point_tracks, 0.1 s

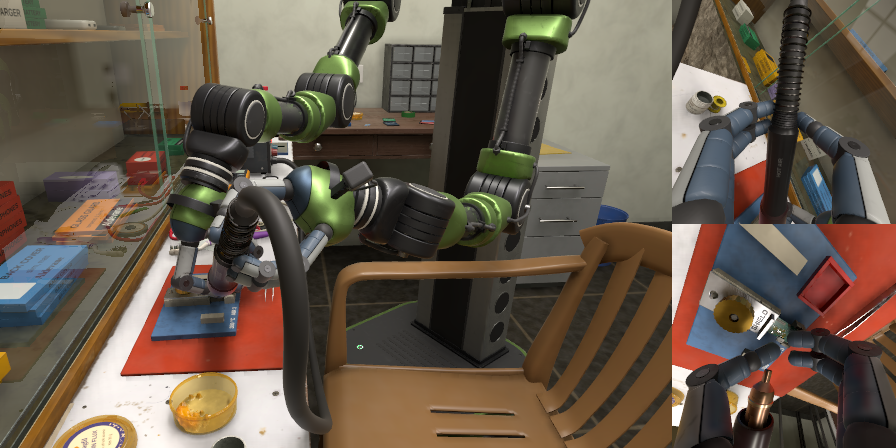R -146 93 623, 16 93 32, 64 -34 68, 6, tips 0 -12 130, 12 11 131, -12 11 131. L -94 23 428, -68 39 -62, -56 -82 10, 20, tips 0 19 145, 12 -17 145, -12 -19 145. Base. Camera 348, 2 -93 -38
0: (203.0, 207.7, 0.585)
1: (217.6, 297.0, 0.614)
2: (233.4, 288.2, 0.632)
3: (0.000, -0.012, 0.130)
4: (0.012, 0.011, 0.131)
5: (-0.012, 0.011, 0.131)
10: (323.0, 201.3, 0.503)
11: (220.4, 229.9, 0.430)
12: (243.9, 266.3, 0.426)
13: (0.000, 0.019, 0.145)
14: (0.012, -0.017, 0.145)
15: (-0.012, -0.019, 0.145)
base: (0.000, 0.000, 0.000)

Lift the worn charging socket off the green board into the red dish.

0: (203.2, 210.7, 0.585)
1: (217.7, 299.8, 0.615)
2: (233.5, 291.0, 0.632)
10: (323.1, 201.1, 0.503)
11: (224.5, 235.9, 0.429)
12: (239.4, 259.1, 0.426)
13: (0.000, -0.010, 0.130)
14: (0.012, 0.004, 0.136)
15: (-0.012, 0.008, 0.132)
